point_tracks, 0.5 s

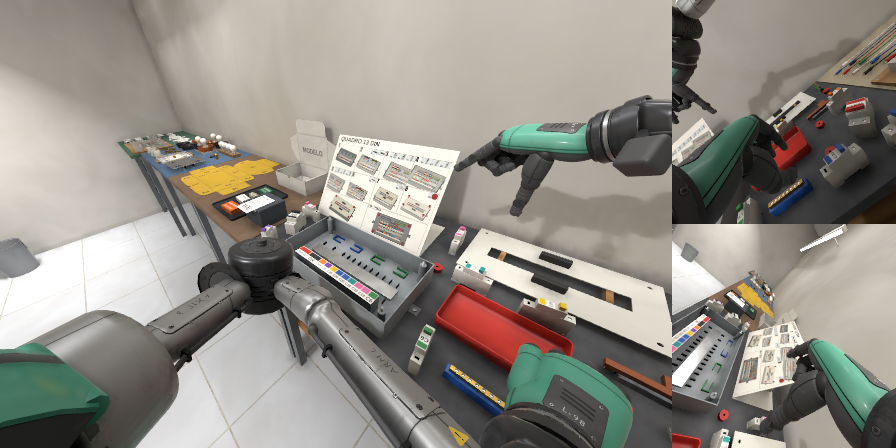R 262 -66 389, -7 53 85, -57 -72 40, 72, tips 15 -12 123, 16 106 124, 6 44 74, -10 40 66, -22 39 60. L 252 216 254, 37 62 69, -71 66 -22, 17, tips 15 -24 124, 15 -69 125, 6 -44 74, -10 -40 66, -21 -39 60. Base. Head 23 26. Camera 444, -5 -83 -55
0: (545.2, 122.5, 0.288)
1: (509.1, 203.3, 0.371)
2: (464.5, 168.9, 0.408)
3: (0.015, -0.012, 0.123)
4: (0.016, 0.106, 0.124)
5: (0.006, 0.044, 0.074)
6: (-0.010, 0.040, 0.066)
7: (-0.022, 0.039, 0.060)
10: (606.4, 407.3, 0.171)
11: (548.6, 427.2, 0.250)
12: (564.8, 399.6, 0.258)
13: (0.015, -0.024, 0.124)
14: (0.015, -0.069, 0.125)
15: (0.006, -0.044, 0.074)
16: (-0.010, -0.040, 0.066)
17: (-0.021, -0.039, 0.060)
base: (0.000, 0.000, 0.000)
head: (0.400, 0.454)

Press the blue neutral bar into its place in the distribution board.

0: (545.3, 122.3, 0.287)
1: (509.0, 203.1, 0.370)
2: (464.6, 168.8, 0.407)
4: (0.015, 0.106, 0.124)
5: (0.006, 0.043, 0.075)
10: (606.9, 407.9, 0.171)
11: (548.9, 427.6, 0.250)
12: (564.9, 400.2, 0.258)
13: (0.015, -0.025, 0.124)
15: (0.006, -0.043, 0.075)
17: (-0.021, -0.040, 0.060)
base: (0.013, 0.003, 0.122)
